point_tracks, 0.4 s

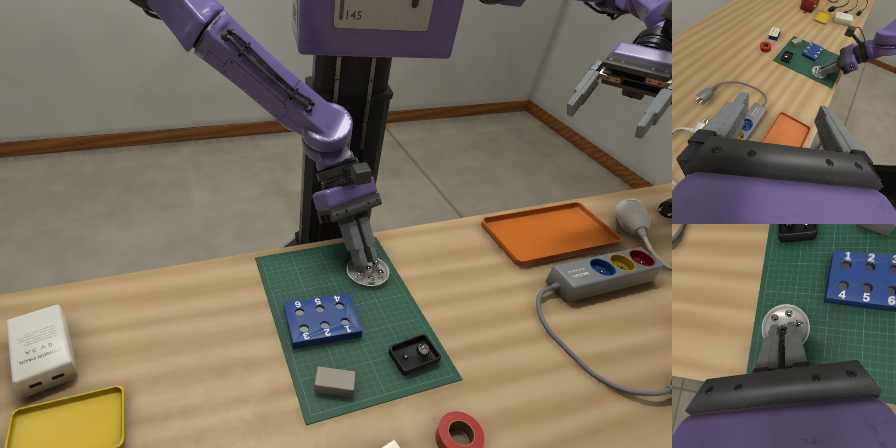R 46 53 762, 30 95 10, -82 30 -49, 10. L 415 -166 715, -63 77 -14, -68 -45 58, 94. Camera 543, 9 -77 -63
0: (341.8, 185.2, 0.750)
1: (370.8, 252.5, 0.769)
2: (356.0, 258.8, 0.754)
10: (647.8, 58.2, 0.732)
11: (569.9, 103.5, 0.748)
12: (645.8, 126.7, 0.682)

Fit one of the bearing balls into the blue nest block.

0: (340.2, 175.6, 0.721)
1: (370.5, 246.0, 0.738)
2: (356.4, 252.0, 0.724)
10: (647.8, 58.0, 0.732)
11: (569.8, 103.4, 0.748)
12: (645.7, 126.6, 0.682)
